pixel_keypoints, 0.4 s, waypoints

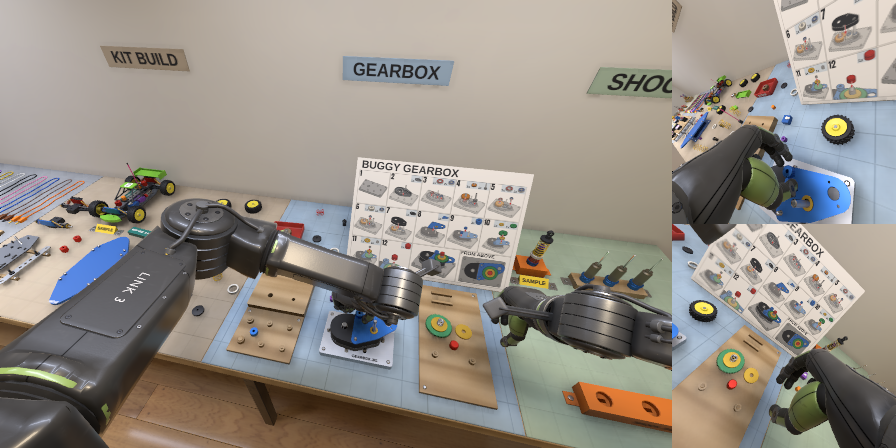R 317 200 554, 1 77 64, 21 -63 75, 30, tips 15 25 124, 24 69 126, 6 69 125, -10 40 66, -21 39 59. L 51 190 635, 2 76 65, 56 53 -64, 24, tips 15 -27 124, 24 -66 125, 6 -67 125, -10 -40 65, -22 -40 57. Base. Camera 626, 0 -76 -65

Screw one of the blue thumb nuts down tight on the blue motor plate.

R692597500668676496662637504t500500500i500500500m500500500r500500500l500500500 L524576503534629523510627484t500500500i500500500m500500500r500500501l501500502 B500500500
